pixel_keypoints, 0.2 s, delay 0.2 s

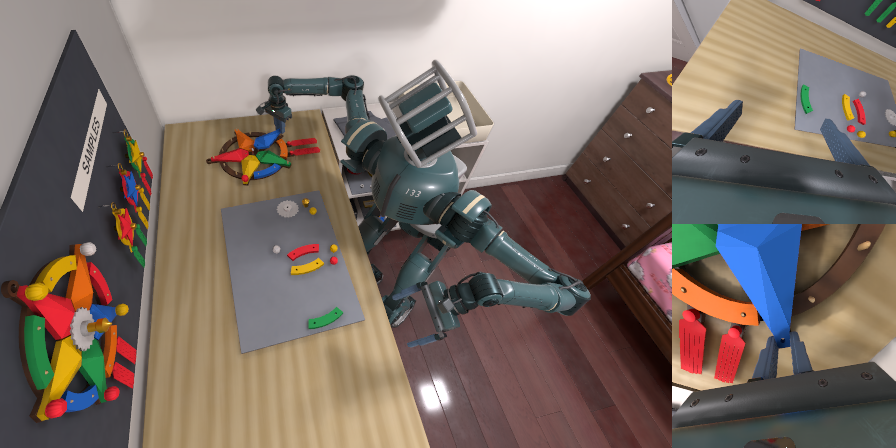R -243 -414 1576, -4 59 80, -79 -51 33, 18. L 174 240 908, -79 44 42, -23 -86 46, 110. Base. Camera 1077, 5 -59 -81

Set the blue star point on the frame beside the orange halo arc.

R441325505446362506441359504 B500500500
